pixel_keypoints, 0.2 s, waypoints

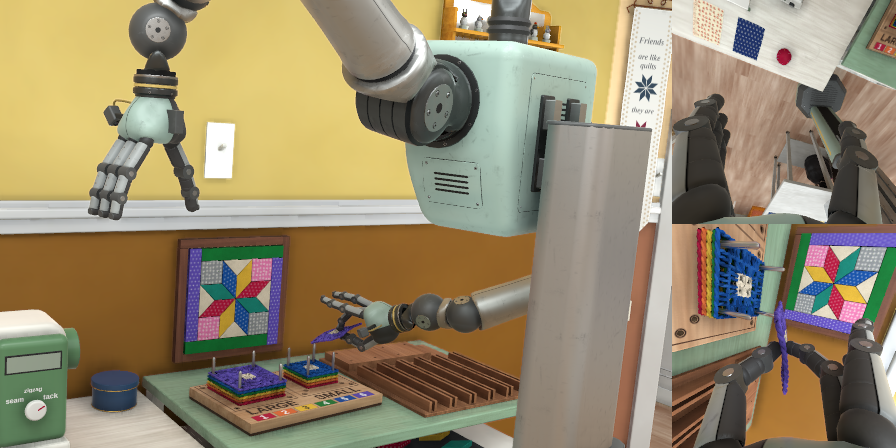R 18 239 1836, -75 24 61, -34 -94 -5, 1, tips 0 -11 144, 23 84 143, 0 7 146, -23 79 145. L -257 -29 1137, -7 99 14, 63 -6 78, 126, tips 0 76 145, 23 -74 147, 0 -74 147, -23 -74 147. Base. Camera 635, 8 -99 -14

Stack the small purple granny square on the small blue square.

R534656484495664489493655489t500511495i500505496m500483491r500500500 L320338500 B500500500
